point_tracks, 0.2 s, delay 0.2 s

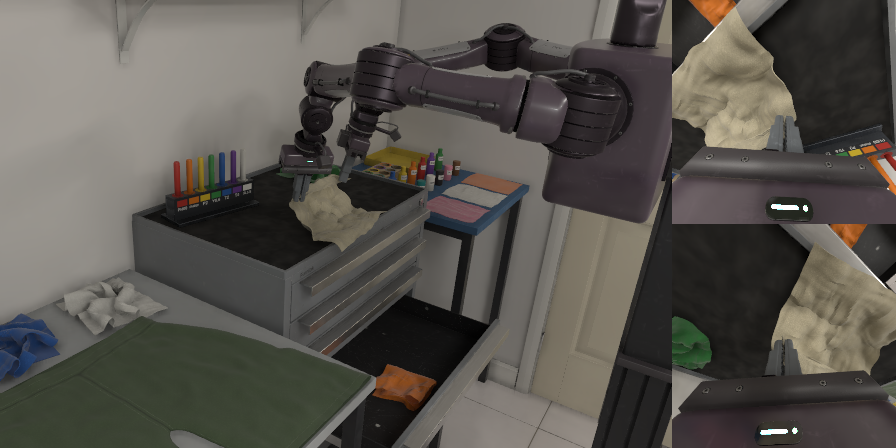R 19 -121 1555, -32 85 41, 9 46 -89, 2. L -85 -66 1406, -20 79 57, -94 1 -34, 3. Base. Camera 1545, 7 -92 -39
0: (358.3, 132.1, 1.506)
1: (341.9, 173.6, 1.565)
2: (342.8, 177.1, 1.545)
10: (307.3, 149.2, 1.337)
11: (293.3, 194.3, 1.402)
12: (302.8, 194.4, 1.410)
base: (0.000, 0.000, 0.000)

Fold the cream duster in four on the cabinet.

0: (362.6, 135.6, 1.504)
1: (346.5, 177.7, 1.560)
2: (347.3, 180.7, 1.542)
10: (311.8, 153.6, 1.334)
11: (297.6, 199.0, 1.397)
12: (307.3, 199.0, 1.405)
